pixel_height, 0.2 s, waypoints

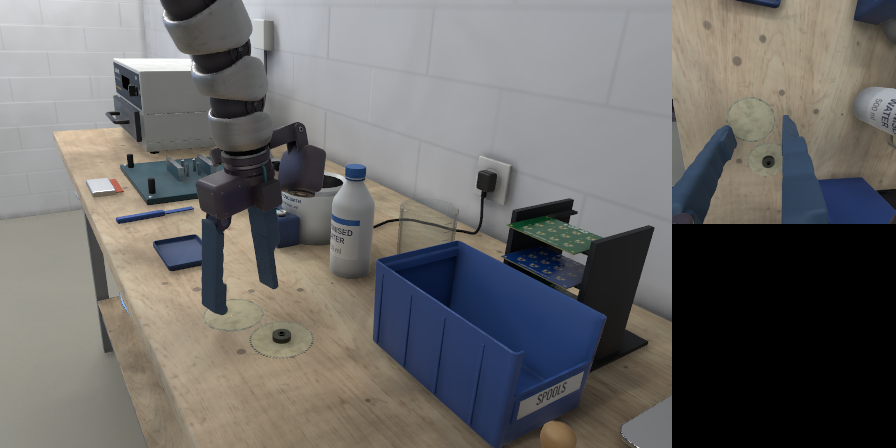R -91 372 700, 11 99 11, 68 -16 72, 80. Camera 416, 2 37 93, 100 -4 0

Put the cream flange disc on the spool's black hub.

R264280042499503501520
